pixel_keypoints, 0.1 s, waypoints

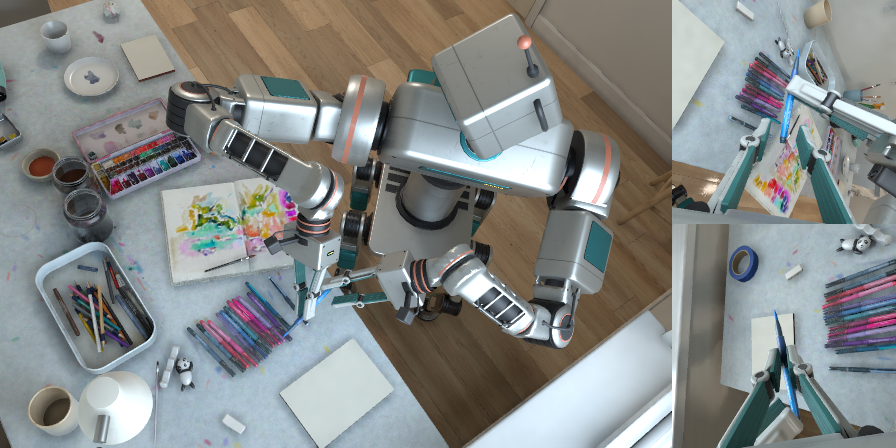R -62 169 1186, -11 89 44, -74 -37 56, 10. L 0 139 1210, -86 21 47, -44 -78 -44, 37. Camera 1318, 13 -49 -86

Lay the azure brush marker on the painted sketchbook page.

R468553495466634497460627493 L569580486510578487521609487
